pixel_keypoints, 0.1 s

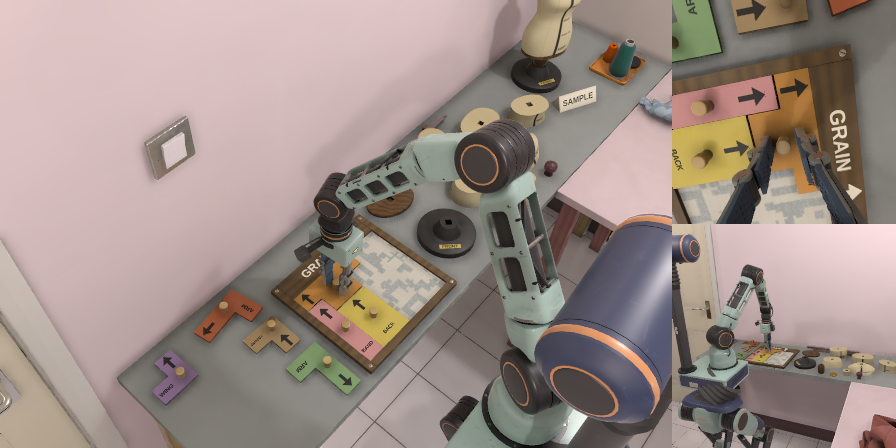R 0 123 1494, 0 62 78, -79 -49 38, 31. Base. Camera 1284, 0 -62 -78

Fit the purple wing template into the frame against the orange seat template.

R499530494508589494490571494 B500500500
